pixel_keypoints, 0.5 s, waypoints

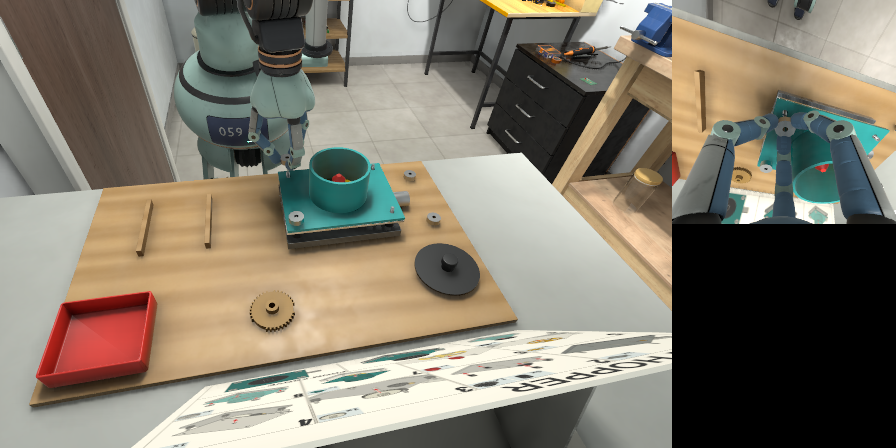R -84 -114 634, -4 71 71, 100 4 2, 18, tips 0 -16 146, 15 9 146, -14 8 146. Base. Camera 470, 5 -70 -71

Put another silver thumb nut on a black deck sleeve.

R447308515444407513457407513t500510496i487492493m513494493
